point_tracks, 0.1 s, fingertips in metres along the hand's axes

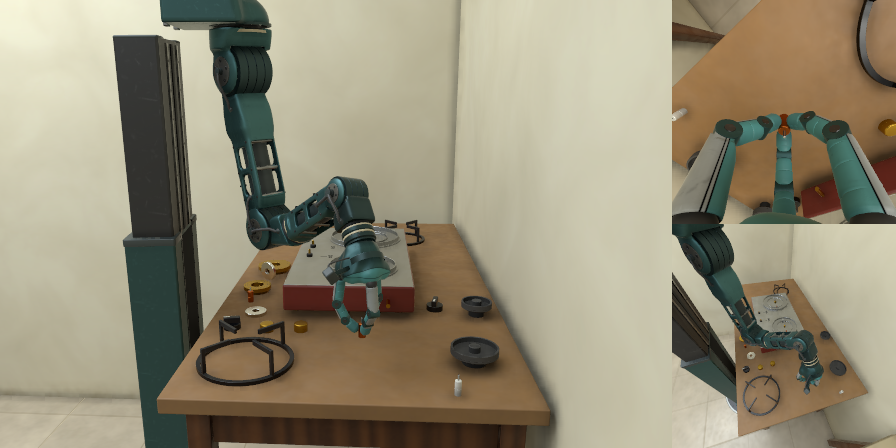R 48 186 1064, 1 97 24, -36 -22 91, 9, tips 0 -13 151, 11 6 152, -11 6 152. Base. Camera 527, -1 -97 -24
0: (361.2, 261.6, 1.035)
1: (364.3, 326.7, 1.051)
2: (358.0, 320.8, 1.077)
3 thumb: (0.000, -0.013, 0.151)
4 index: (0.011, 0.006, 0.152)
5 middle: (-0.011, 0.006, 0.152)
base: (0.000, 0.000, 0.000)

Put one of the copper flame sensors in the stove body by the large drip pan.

0: (361.8, 244.0, 1.081)
1: (364.2, 305.5, 1.102)
2: (359.0, 302.0, 1.119)
3 thumb: (0.000, -0.003, 0.147)
4 index: (-0.003, -0.001, 0.144)
5 middle: (0.003, -0.001, 0.144)
